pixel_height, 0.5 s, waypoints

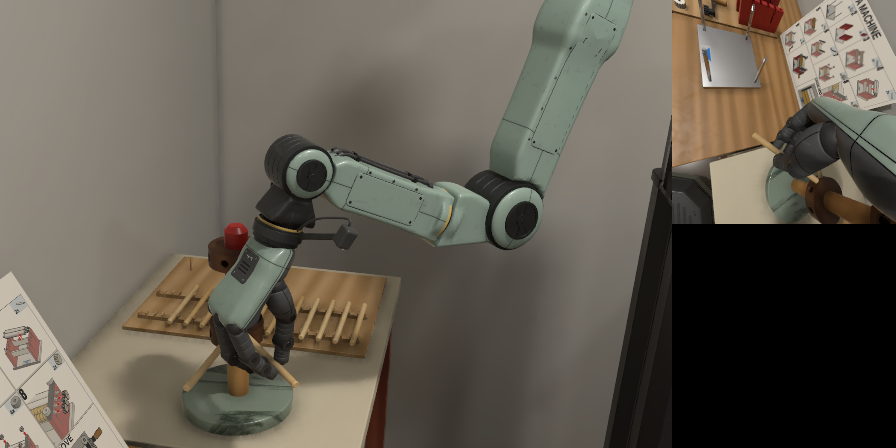R -67 555 921, 24 95 22, -79 32 -53, 4, tips 19 43 148, 31 66 150, 7 66 149, -13 51 67. Camera 712, 1 36 93, 100 -3 0

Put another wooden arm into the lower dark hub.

R282367137500497498496t502519494i498492497m500490495r500499501
